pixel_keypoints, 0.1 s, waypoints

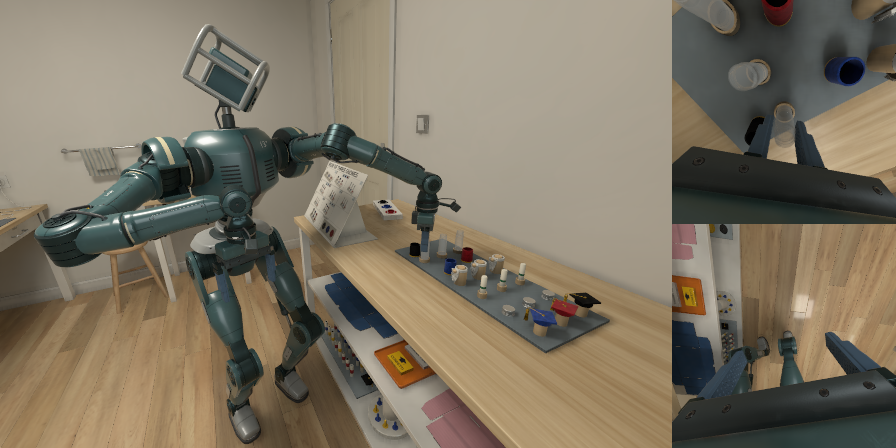R -205 146 719, 5 94 34, -73 27 -63, 110. L 291 71 987, 4 94 34, -35 33 -88, 29. Base. Camera 484, -5 -94 -34

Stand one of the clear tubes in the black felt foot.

R406521500 L589479499587534504588527495 B500500500
